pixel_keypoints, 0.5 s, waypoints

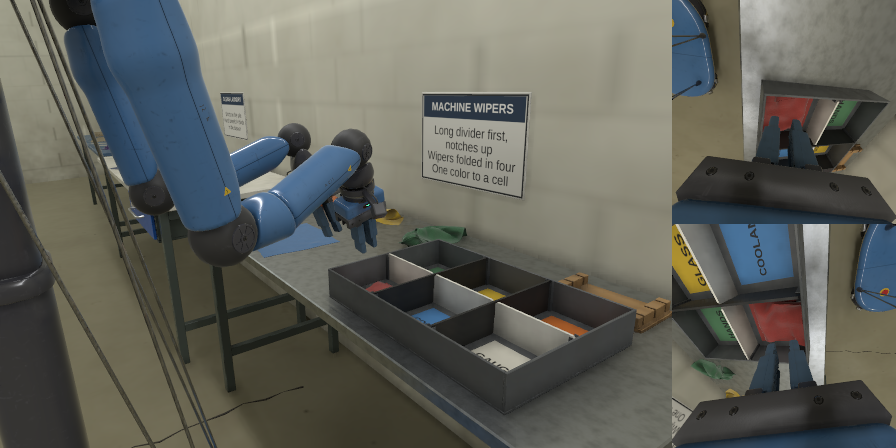R 63 40 1036, 16 80 57, -81 44 -39, 18. L -10 12 1146, 38 90 24, 80 -44 40, 17. Base. Camera 512, -5 -96 -29

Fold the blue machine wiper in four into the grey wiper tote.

R521456499535521499521533499 L475436500 B529552500
